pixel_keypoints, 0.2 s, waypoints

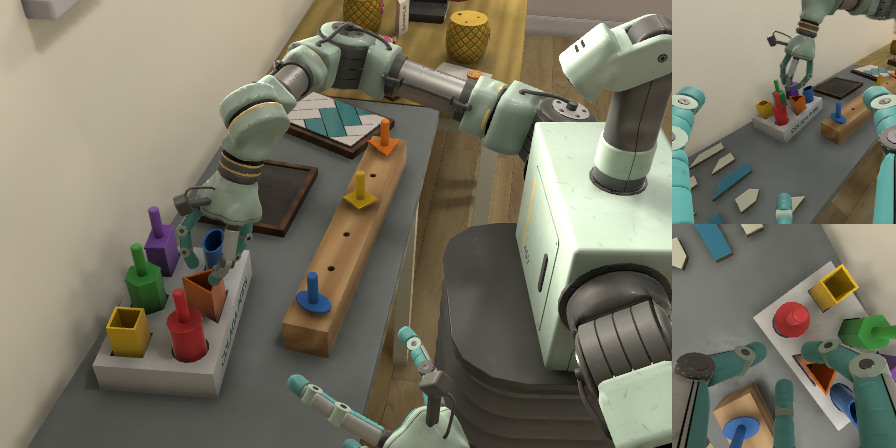R -182 61 1083, -31 86 40, -33 -49 81, 37, tips 0 -26 147, 23 13 147, -23 13 147. L 21 179 792, -59 -39 71, 71 -66 23, 142, tips 0 82 147, 71 -41 147, -71 -41 147. Base. Camera 943, -2 -77 -64

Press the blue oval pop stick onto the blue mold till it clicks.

R438441535424563527412535530t500500500i500500500m500500500 L594848501570668501464830501 B500500500
